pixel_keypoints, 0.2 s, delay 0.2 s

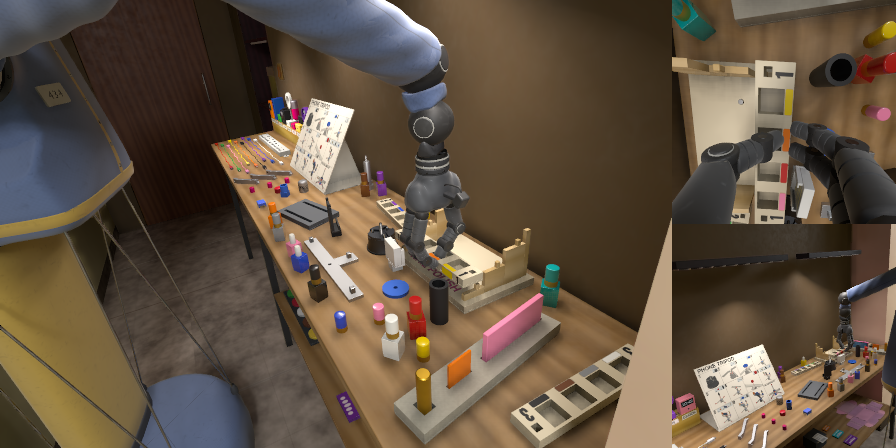R 200 60 771, 14 89 44, -91 29 -29, 5, tips 0 -11 175, 15 16 177, -15 16 177. Base. Camera 1323, -13 -89 -45

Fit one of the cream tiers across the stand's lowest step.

R601465507606543506598547509t500524487i500479491m500480491 B500500500
